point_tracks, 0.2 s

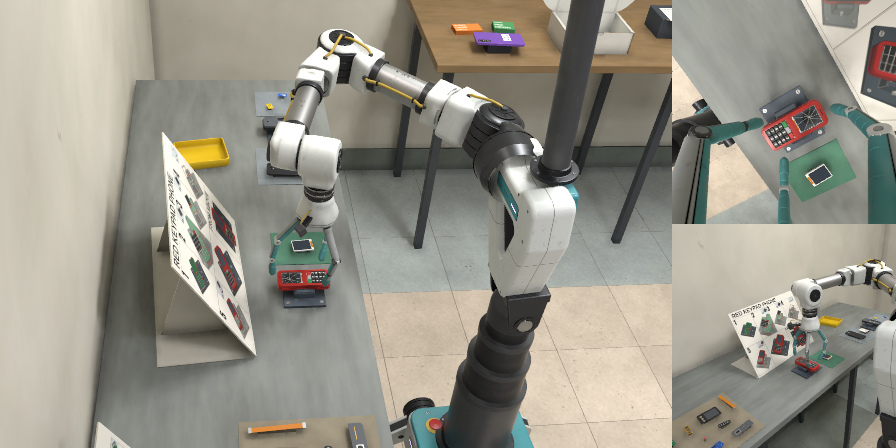R -48 96 1757, -7 76 64, -60 -55 59, 101, tips 0 -42 200, 74 42 200, -37 22 199. Camera 1266, 7 -76 -64
0: (315.4, 225.1, 1.680)
1: (329.2, 284.9, 1.721)
2: (296.2, 252.0, 1.792)
3: (0.000, -0.042, 0.200)
4: (0.074, 0.042, 0.200)
5: (-0.037, 0.022, 0.199)

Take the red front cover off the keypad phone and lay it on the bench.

0: (314.4, 232.3, 1.692)
1: (328.0, 291.5, 1.734)
2: (295.4, 258.5, 1.805)
4: (0.074, 0.042, 0.199)
5: (-0.037, 0.021, 0.199)
